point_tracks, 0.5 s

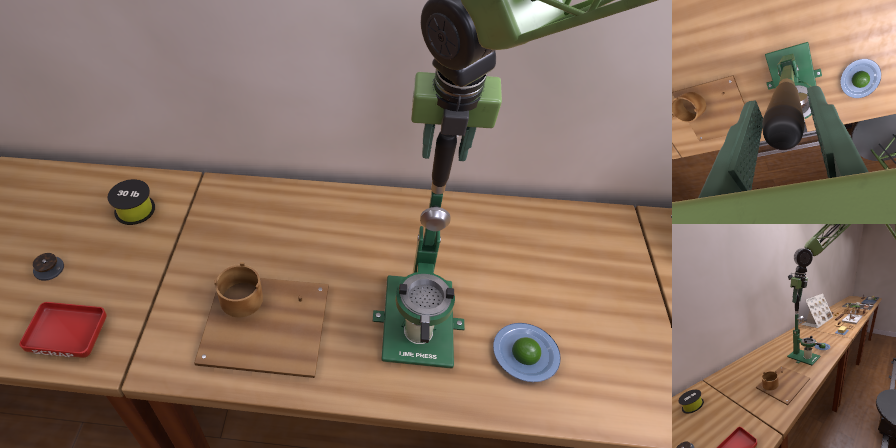R 162 -105 866, 3 53 85, 99 9 -9, 42. Base. Camera 953, -1 -66 -75
0: (455.1, 95.5, 0.765)
1: (422.3, 151.4, 0.869)
2: (464.0, 154.6, 0.864)
base: (0.000, 0.000, 0.000)

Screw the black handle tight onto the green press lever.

0: (455.3, 86.1, 0.773)
1: (421.9, 151.7, 0.866)
2: (463.7, 154.9, 0.861)
